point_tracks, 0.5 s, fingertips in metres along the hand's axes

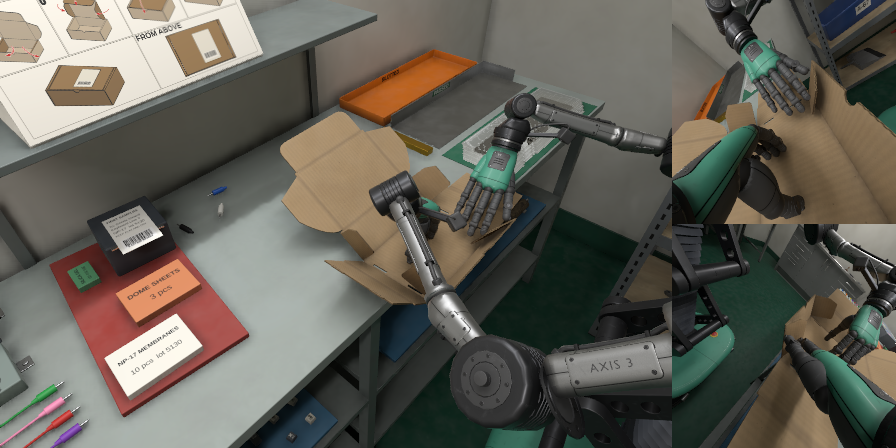R 337 -27 1002, 3 74 67, -54 58 -61, 29, tips 55 104 74, 26 143 97, 4 153 102, -18 145 98, -39 122 87. L 167 41 920, 2 74 68, -56 57 -60, 66, tips 15 -6 125, 20 -87 125, 4 -87 125, -12 -89 121, -27 -89 109. Base. Camera 1470, -3 -74 -67
0: (502.4, 164.7, 0.922)
1: (494.6, 204.4, 1.017)
2: (487.1, 217.1, 0.987)
3 thumb: (0.055, 0.104, 0.074)
4 index: (0.026, 0.143, 0.097)
5 middle: (0.004, 0.153, 0.102)
6 ring: (-0.018, 0.145, 0.098)
7 little: (-0.039, 0.122, 0.087)
10: (425.9, 196.9, 0.839)
11: (409.4, 257.0, 0.894)
12: (428.7, 231.2, 0.946)
13 thumb: (0.015, -0.006, 0.125)
14 index: (0.020, -0.087, 0.125)
15 middle: (0.004, -0.087, 0.125)
16 ring: (-0.012, -0.089, 0.121)
17 little: (-0.027, -0.089, 0.109)
base: (0.000, 0.000, 0.000)

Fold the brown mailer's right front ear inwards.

0: (505.8, 131.0, 0.894)
1: (498.8, 175.2, 0.988)
2: (488.6, 186.6, 0.961)
3 thumb: (0.056, 0.104, 0.074)
4 index: (0.028, 0.144, 0.096)
6 ring: (-0.019, 0.145, 0.097)
7 little: (-0.040, 0.124, 0.084)
10: (425.1, 202.7, 0.846)
11: (409.0, 262.2, 0.901)
12: (428.4, 236.4, 0.952)
13 thumb: (0.015, -0.007, 0.124)
14 index: (0.021, -0.088, 0.125)
15 middle: (0.004, -0.088, 0.126)
17 little: (-0.028, -0.090, 0.109)
